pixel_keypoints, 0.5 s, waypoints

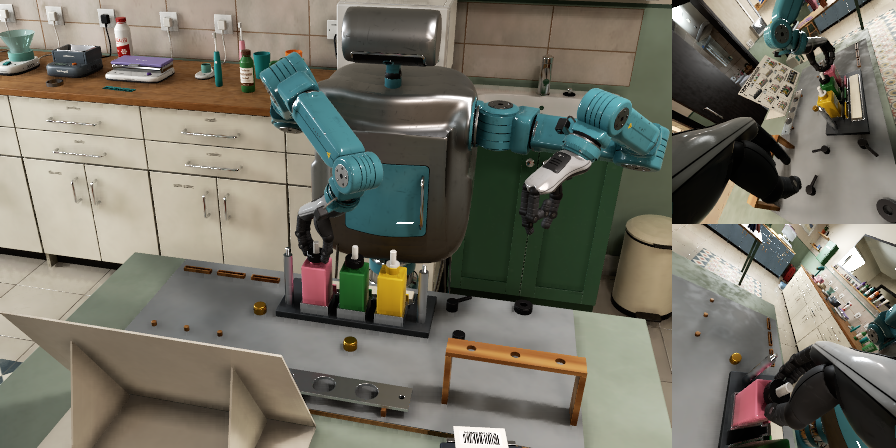R -37 55 1360, 2 89 45, -64 -34 69, 30, tips 15 24 124, 24 69 126, 7 68 125. L 361 1 1245, 0 89 46, 86 -24 46, 11, tips 15 -28 124, 15 -65 126, 6 -43 74. Base. Camera 834, 0 -89 -46

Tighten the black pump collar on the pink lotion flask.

R478458499493547501467534499t500493500i500508500m500508500 L709406500705496499694501501t500500500i500500500m500500500
